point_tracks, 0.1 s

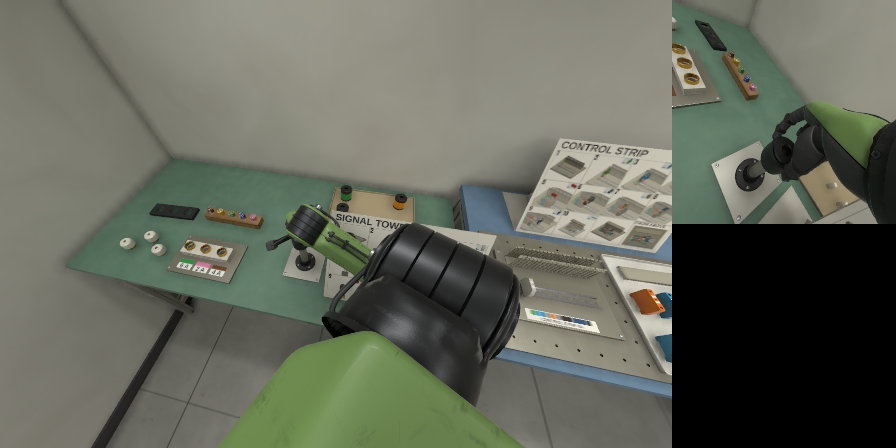R -109 42 670, 0 59 81, -34 -76 55, 19, tips -3 23 125, 33 70 126, 6 45 69, -10 41 62. Base. Head -52 54. Camera 734, 0 -59 -81
0: (292.3, 211.9, 0.573)
1: (300.2, 242.4, 0.659)
2: (296.8, 232.0, 0.681)
3: (-0.003, 0.023, 0.125)
4: (0.033, 0.070, 0.126)
5: (0.006, 0.045, 0.069)
6: (-0.010, 0.041, 0.062)
base: (0.000, 0.000, 0.000)
head: (-0.909, 0.942)

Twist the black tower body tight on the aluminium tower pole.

0: (292.3, 211.9, 0.574)
1: (299.7, 240.9, 0.663)
2: (297.3, 233.4, 0.678)
3: (0.011, 0.032, 0.123)
4: (0.022, 0.062, 0.123)
5: (0.006, 0.045, 0.068)
head: (-0.906, 0.942)
